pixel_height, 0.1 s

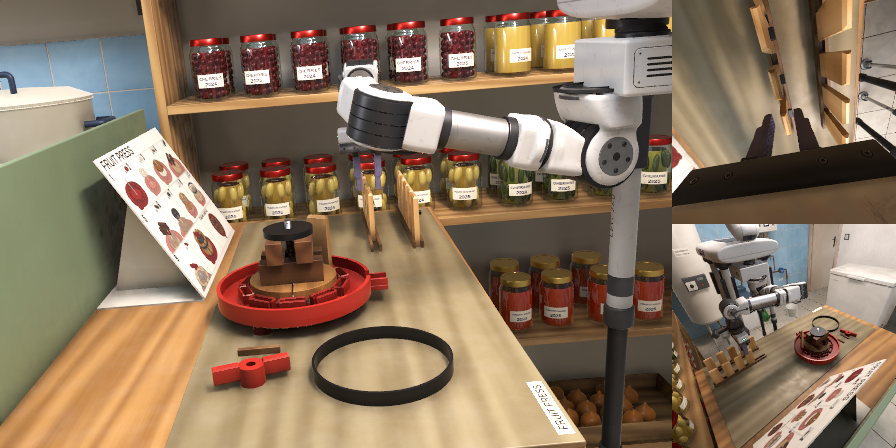R 45 305 1364, 1 100 0, 100 -1 3, 28. Base. Camera 432, -2 27 96, 100 8 0

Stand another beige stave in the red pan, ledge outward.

R368190113500500500500 B500500500
